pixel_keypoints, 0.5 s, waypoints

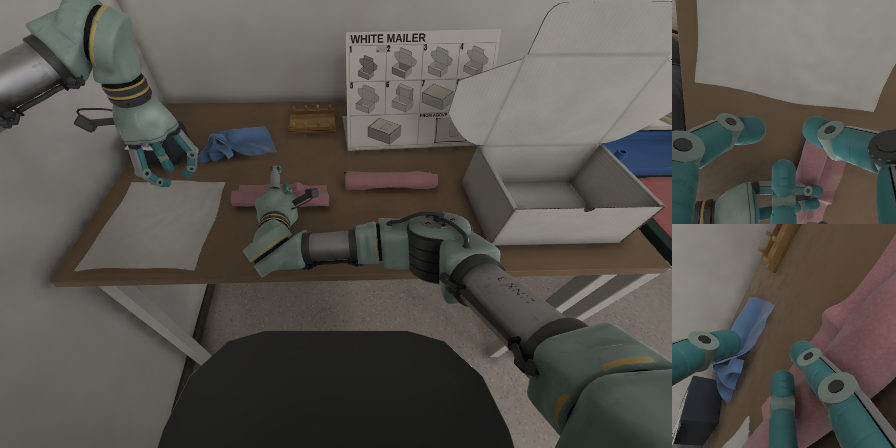R -136 -90 710, -9 -58 81, 0 81 58, 32, tips 0 -41 144, 12 7 155, -15 8 155. L -318 -101 574, -1 64 77, -65 -59 48, 31, tips 0 24 146, 20 -12 147, -20 -12 147. Base. Head 0 50. Camera 537, 0 -64 -77

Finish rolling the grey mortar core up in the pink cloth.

R442472533444418527446450531t500500501i500505500m499501500 L307337502t500500500i500500500m500500500 B500500500
